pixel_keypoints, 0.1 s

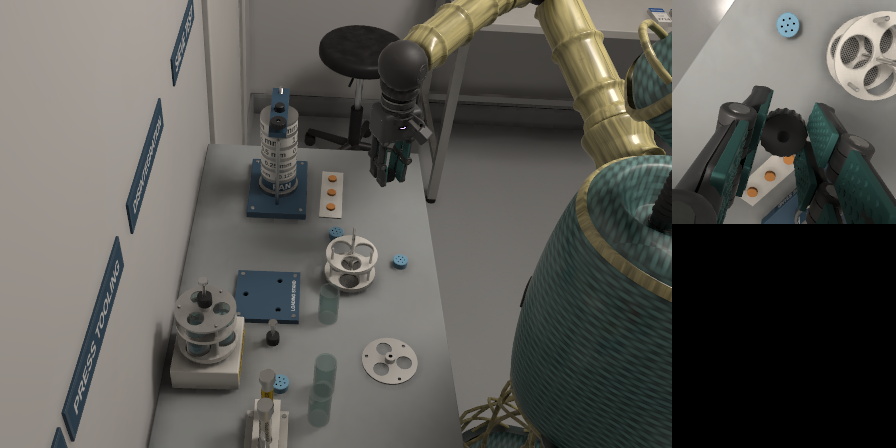R 101 -106 1400, -6 73 68, -91 24 -34, 28. Camera 1868, 7 -73 -68

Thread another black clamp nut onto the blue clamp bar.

R542306500539381498532386503
